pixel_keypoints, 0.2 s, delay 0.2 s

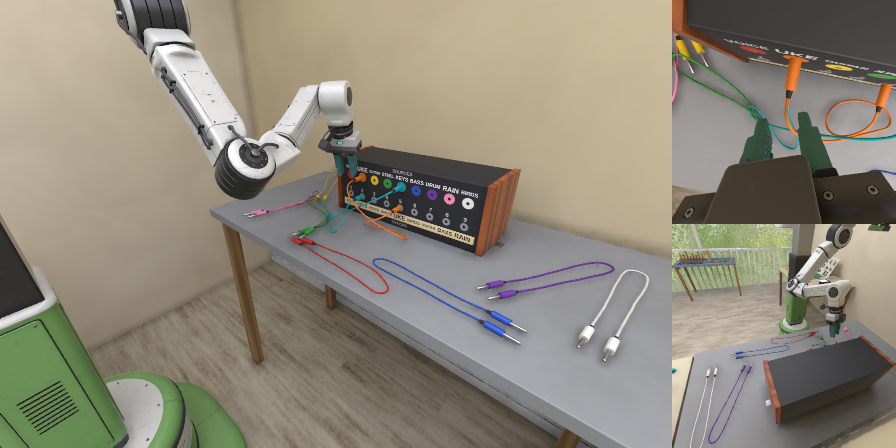R 34 -162 937, 15 74 66, 92 14 -36, 30. Base. Camera 1289, -3 -89 -45

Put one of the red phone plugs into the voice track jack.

R494390442485445440501441470 B500500500
